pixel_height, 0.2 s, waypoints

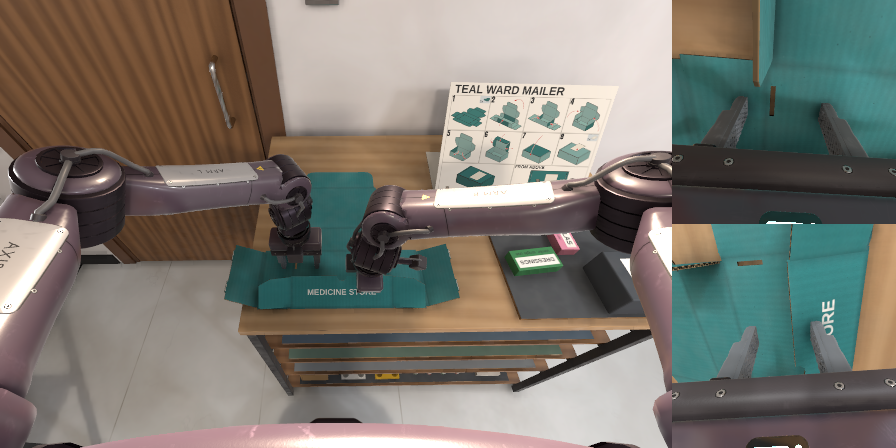R 64 633 349, -1 94 33, 0 33 -94, 51. L -88 673 393, 0 100 1, 100 0 0, 70. Base. Head 0 53. Camera 688, 0 79 61, 100 0 0

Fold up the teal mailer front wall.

R363271034502501500499 L300264008499501500500 B500500500 E499499
